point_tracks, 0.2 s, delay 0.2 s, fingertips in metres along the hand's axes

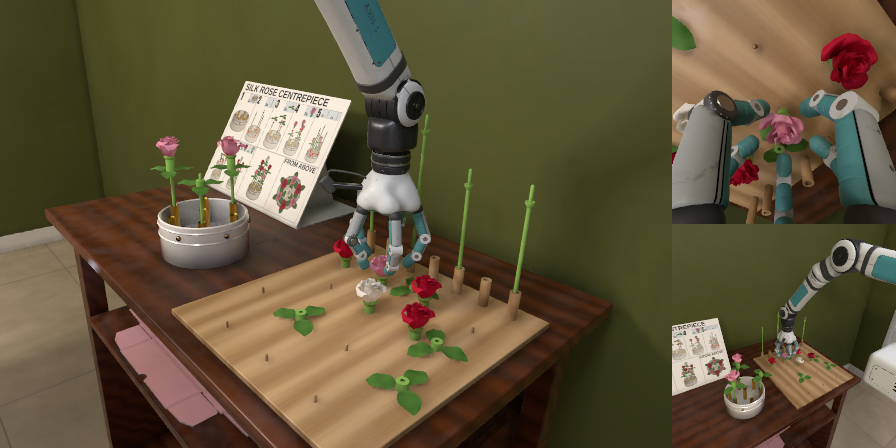R 79 55 826, -3 93 37, 89 -14 43, 58, tips 0 -36 147, 36 -11 146, 22 30 146, -22 30 146, -35 -11 146. Base. Camera 418, 3 -93 -37
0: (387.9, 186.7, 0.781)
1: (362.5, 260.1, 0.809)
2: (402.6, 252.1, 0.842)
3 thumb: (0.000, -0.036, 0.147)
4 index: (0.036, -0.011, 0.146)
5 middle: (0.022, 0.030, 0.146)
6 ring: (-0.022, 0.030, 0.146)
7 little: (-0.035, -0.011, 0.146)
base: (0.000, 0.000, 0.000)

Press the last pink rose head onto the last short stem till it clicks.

0: (386.2, 205.8, 0.793)
1: (370.0, 275.7, 0.828)
2: (392.4, 270.7, 0.847)
3 thumb: (0.000, -0.019, 0.147)
4 index: (0.019, -0.007, 0.146)
5 middle: (0.011, 0.016, 0.146)
6 ring: (-0.011, 0.015, 0.147)
7 little: (-0.018, -0.005, 0.147)
